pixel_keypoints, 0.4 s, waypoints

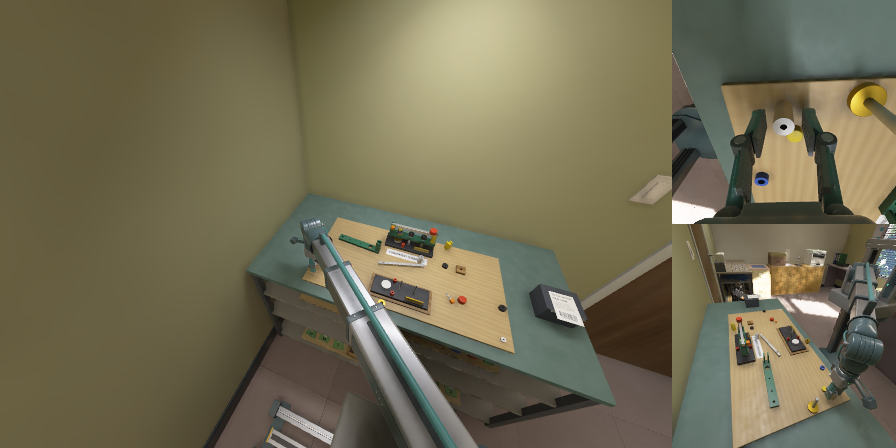R -90 179 981, 0 73 69, 37 -64 68, 38. Base. Camera 844, 0 -73 -69

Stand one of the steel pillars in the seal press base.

R477533501478562514479557488 B500500500
